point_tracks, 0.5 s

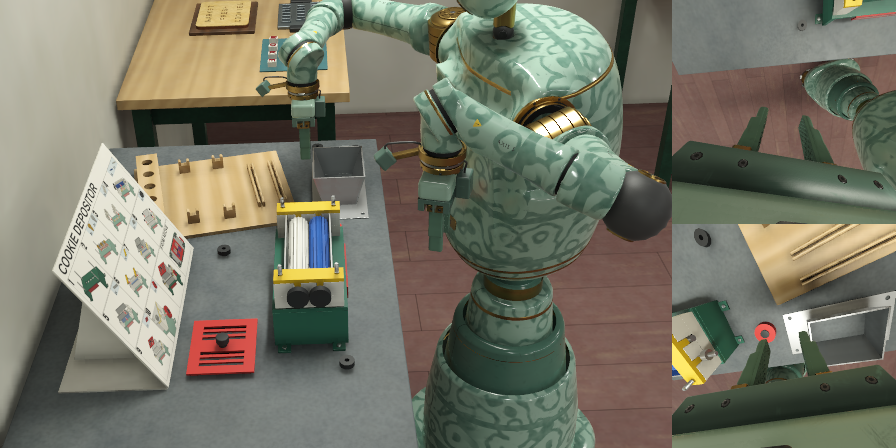R -65 -160 1954, 3 87 48, -2 -48 87, 40. L 158 15 1402, 3 83 55, 29 -54 79, 42. Base. Camera 1125, -2 -83 -56
0: (302.1, 94.8, 1.896)
1: (304.4, 153.7, 1.928)
2: (304.8, 142.1, 1.980)
10: (440.8, 164.6, 1.336)
11: (442.2, 221.7, 1.427)
12: (434.2, 244.0, 1.377)
base: (0.000, 0.000, 0.000)

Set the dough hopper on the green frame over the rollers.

0: (301.8, 95.0, 1.895)
1: (304.1, 153.9, 1.928)
2: (304.5, 142.3, 1.980)
10: (440.5, 165.0, 1.335)
11: (441.8, 222.1, 1.427)
12: (433.8, 244.4, 1.377)
base: (0.000, 0.060, -0.201)
